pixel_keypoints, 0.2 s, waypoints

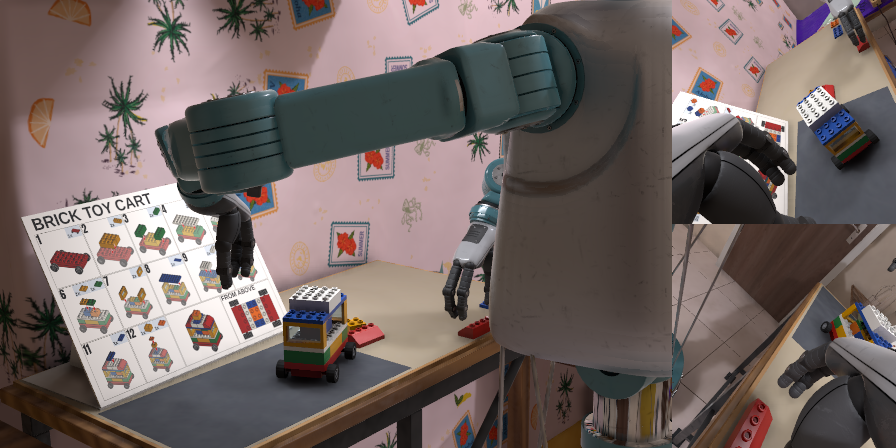R 234 137 1664, 2 97 23, -67 18 -72, 74, tips 15 2 124, 23 91 125, 6 91 125. L -143 68 1358, 2 97 23, -21 23 -95, 42, tips 15 -18 124, 24 -76 126, 6 -75 126. Base. Camera 585, -2 -97 -23

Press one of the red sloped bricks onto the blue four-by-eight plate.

R637517500651610499621629501t500499500i500500500m500500500 L393445500390582498405561502t500500500i500500500m500500500 B500500500
